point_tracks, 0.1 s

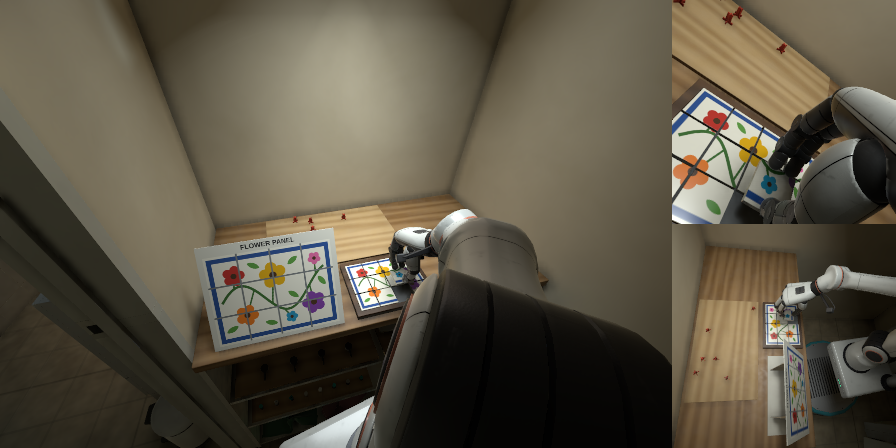R 198 139 754, 1 77 64, -21 -63 75, 33, tips 21 40 176, 34 93 178, 9 96 178, -14 61 80, -31 60 72. Base. Camera 1517, 0 -79 -62
0: (408.9, 240.6, 0.677)
1: (405.3, 276.7, 0.734)
2: (398.1, 263.0, 0.774)
3: (0.021, 0.040, 0.176)
4: (0.034, 0.093, 0.178)
5: (0.009, 0.096, 0.178)
6: (-0.014, 0.061, 0.080)
7: (-0.031, 0.060, 0.072)
base: (0.000, 0.000, 0.000)

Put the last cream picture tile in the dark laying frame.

0: (412.4, 251.1, 0.669)
1: (407.8, 285.5, 0.729)
2: (401.9, 275.3, 0.758)
3: (0.022, 0.047, 0.175)
4: (0.033, 0.091, 0.177)
5: (0.009, 0.092, 0.177)
6: (-0.015, 0.061, 0.080)
7: (-0.031, 0.059, 0.072)
